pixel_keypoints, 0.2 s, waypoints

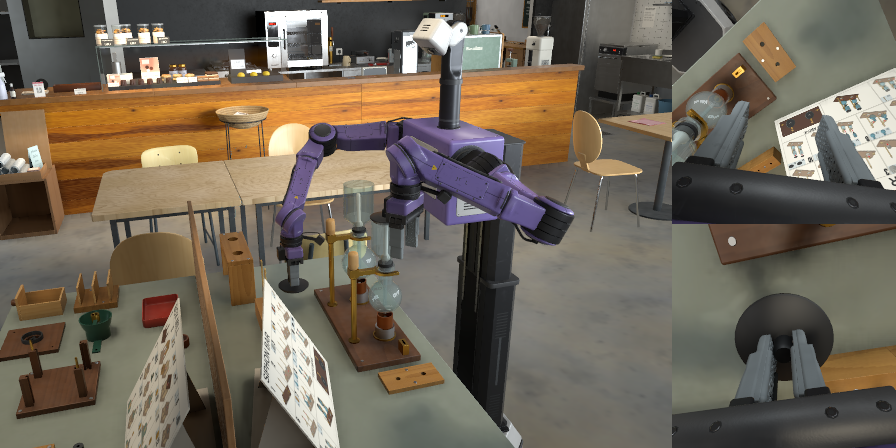R -133 176 1851, 1 93 36, 28 34 -90, 19. L 155 52 1342, 2 93 36, -52 32 -79, 66. Base. Camera 917, -2 -93 -36

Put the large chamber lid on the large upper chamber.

R457495485458548481459552490 L568458500 B500500500
